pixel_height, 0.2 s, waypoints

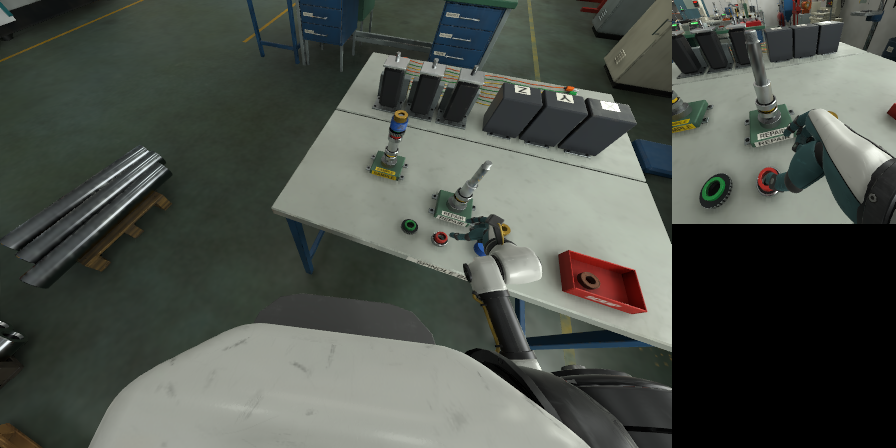R 388 603 340, -39 77 51, 80 0 61, 44, tips 15 6 124, 15 87 126, 6 44 74, -10 40 66, -22 39 59. Base. Camera 693, 0 86 51, 100 0 0

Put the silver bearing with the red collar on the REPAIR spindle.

R453234083500506500499t499500500i500500500m500499500r500500499l501500500 B500500500
